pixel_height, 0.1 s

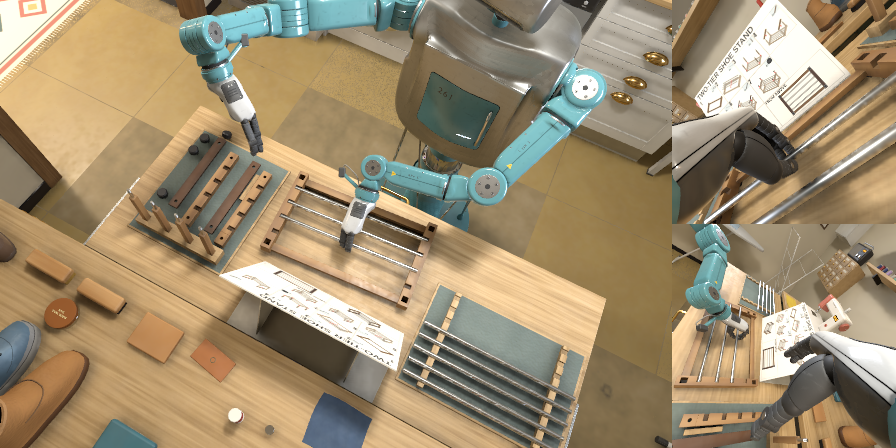R -157 919 667, 0 100 0, 53 0 -85, 96, tips 15 -12 123, 21 106 124, 4 106 125. L 95 1229 530, -8 96 -27, 32 28 90, 7, tips 15 -35 124, 21 -56 125, 4 -59 124. Base. Camera 1271, 5 90 43, 100 -5 0

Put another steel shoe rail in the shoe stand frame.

R244129352t500500500 L346242036501500502493t501497499i500502499m500501500 B500500500
